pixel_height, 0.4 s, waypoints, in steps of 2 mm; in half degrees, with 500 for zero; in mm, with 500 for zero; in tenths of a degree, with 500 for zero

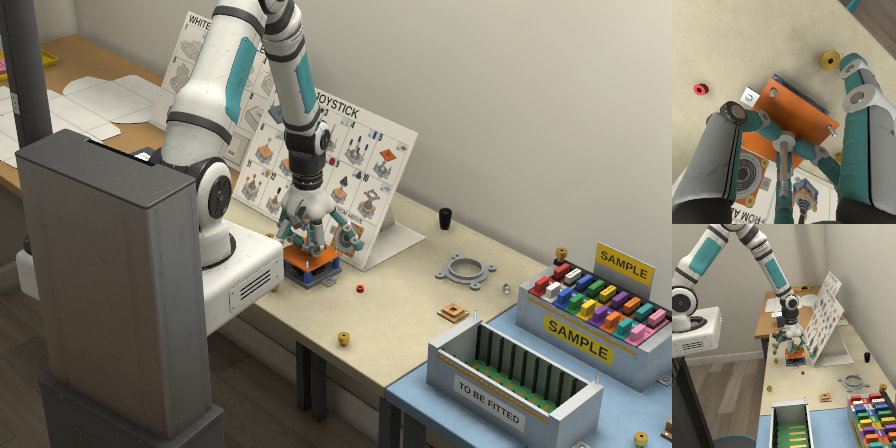R -52 1180 1849, 0 100 -1, -41 1 91, 21, tips 0 -19 132, 93 -30 143, 11 14 132, -11 15 132, -93 -31 143. Base. Camera 2034, 0 52 86, 100 0 0

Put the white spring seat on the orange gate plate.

R308248427501499500501t500499500i500500500m500501500r500501500l500500500
